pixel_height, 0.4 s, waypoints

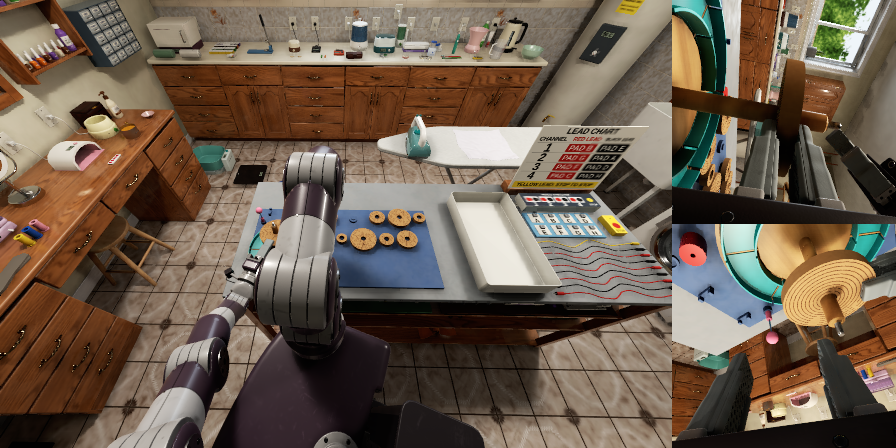R -143 599 543, -57 79 20, -41 -7 -91, 57. L -232 702 453, 30 0 96, 0 -100 1, 15. Base. Head -69 52. Camera 852, 0 79 61, 100 0 0

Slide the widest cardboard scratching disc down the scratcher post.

R317210215500519500497 L270247126500500500495 E501500
